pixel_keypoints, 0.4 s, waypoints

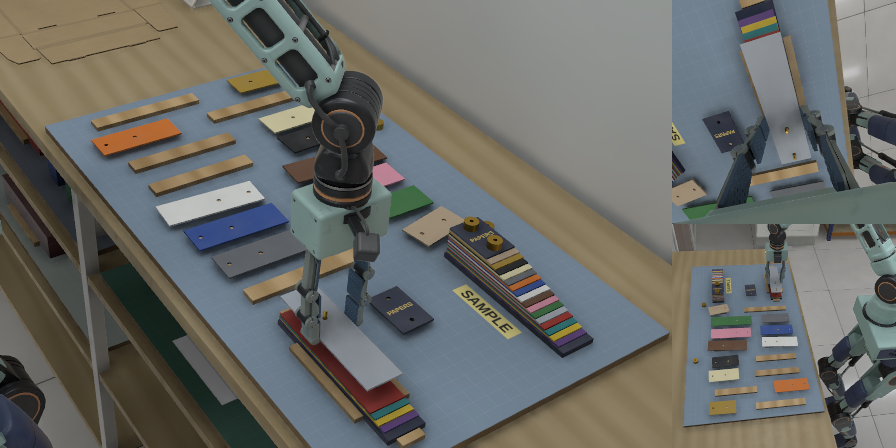R -4 109 1221, -6 80 60, -83 30 -48, 49. Base. Camera 894, 5 -80 -60

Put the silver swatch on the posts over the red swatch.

R502527505518631504473658506 B500500500
